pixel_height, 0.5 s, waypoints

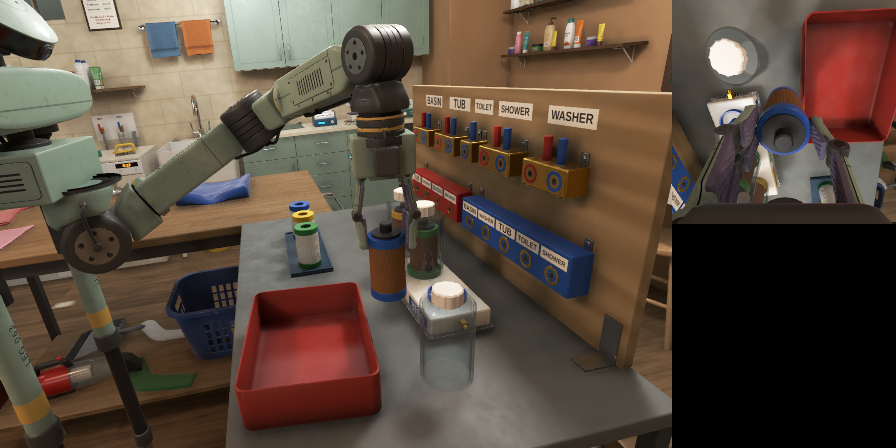R 54 229 547, 1 100 0, -100 1 -4, 54. Base. Camera 435, -3 35 94, 100 9 0

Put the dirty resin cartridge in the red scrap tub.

R336265186499520501494 B500500500
